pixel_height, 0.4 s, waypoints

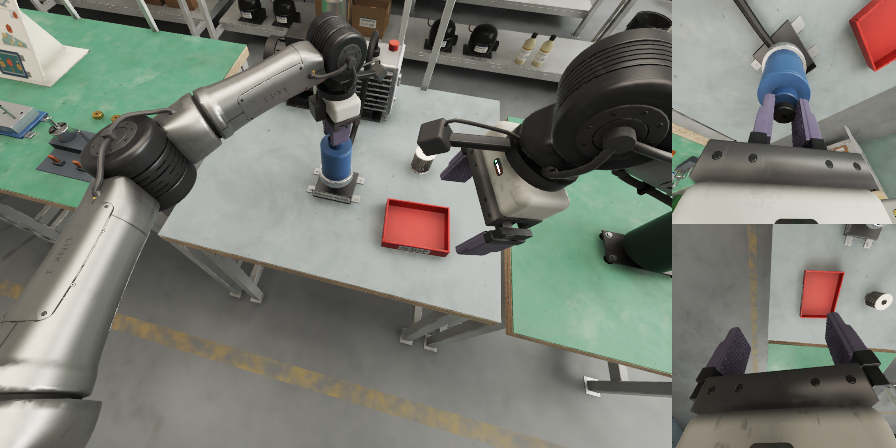R 165 311 187, -24 97 6, -3 -7 100, 94. L 0 435 445, 0 100 0, 44 0 -90, 25. Camera 621, 0 88 47, 100 0 0

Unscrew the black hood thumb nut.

R465208310 L335132186500399500475
